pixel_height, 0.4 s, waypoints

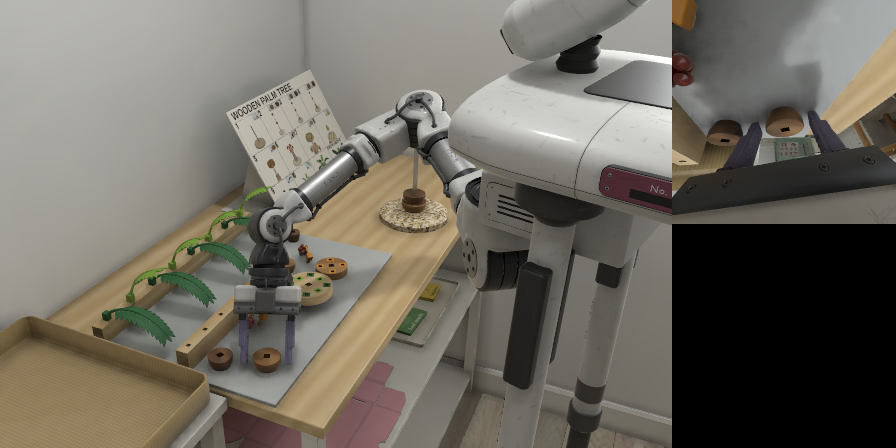R -127 747 942, -3 85 -53, 100 1 -4, 65. Base. Camera 774, 0 46 89, 100 1 0

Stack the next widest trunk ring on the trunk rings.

R265355028500500500443
